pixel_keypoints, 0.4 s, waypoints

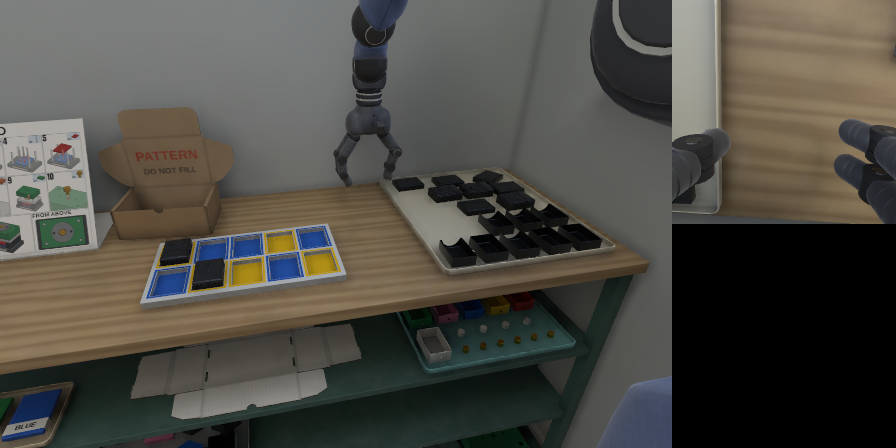R 79 -126 1025, 2 87 50, -98 12 -18, 84, tips 0 -54 176, 15 52 178, -15 52 178. Base. Camera 498, -2 -87 -49

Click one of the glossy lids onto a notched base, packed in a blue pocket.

R580348562595411559557417558t500499500i500500500m500500500 B500500500
